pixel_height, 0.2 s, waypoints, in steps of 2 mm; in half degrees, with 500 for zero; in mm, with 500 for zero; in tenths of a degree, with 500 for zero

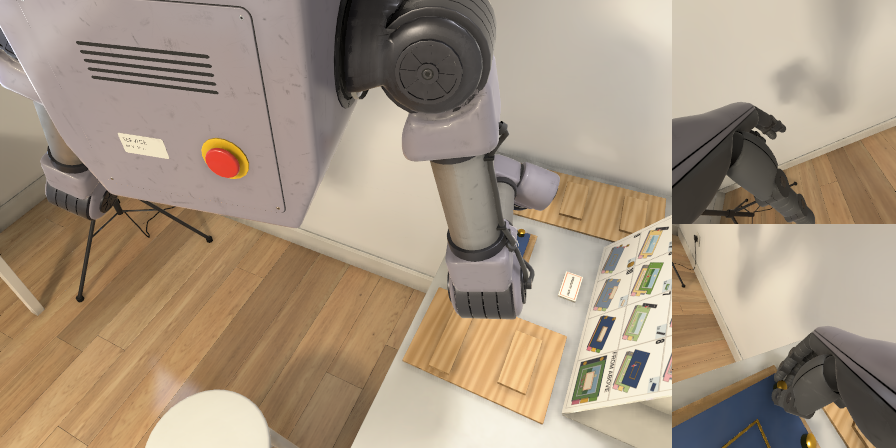R 305 837 784, -1 100 0, -8 0 100, 8, tips 15 36 124, 21 59 125, 5 58 125, -12 43 55, -28 40 51. L -374 726 1042, 0 100 0, -29 0 -96, 96, tips 15 12 123, 26 -105 124, 5 -106 125, -16 -106 122, -40 -102 103. Base. Camera 1619, -4 73 69, 100 5 0

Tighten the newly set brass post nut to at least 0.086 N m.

R489219391500553499492t502513496i499494498m500493497r500500500l500500500 L200124446t500500500i500500500m500500500 B500500500
